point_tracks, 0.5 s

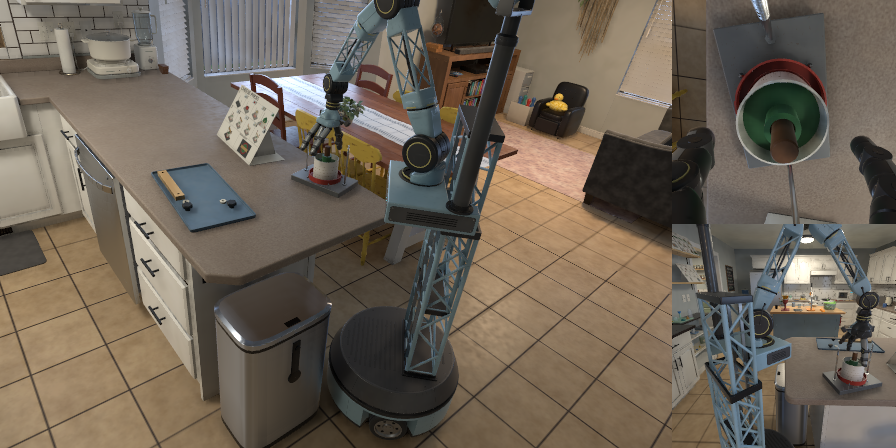R -38 -337 1963, -13 86 49, -68 28 -67, 136, tips 0 -81 180, 30 122 159, 0 78 182, -30 121 160. Base. Camera 923, 10 -85 -52
0: (329.8, 120.0, 1.904)
1: (338.3, 143.7, 2.016)
2: (313.7, 149.6, 1.911)
3: (0.000, -0.081, 0.180)
4: (0.030, 0.122, 0.159)
5: (0.000, 0.078, 0.182)
6: (-0.030, 0.121, 0.160)
base: (0.000, 0.000, 0.000)

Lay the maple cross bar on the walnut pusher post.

0: (329.9, 117.3, 1.897)
1: (339.4, 140.9, 2.013)
2: (312.8, 147.2, 1.900)
3: (0.000, -0.086, 0.176)
4: (0.030, 0.124, 0.157)
5: (0.000, 0.083, 0.178)
6: (-0.030, 0.124, 0.157)
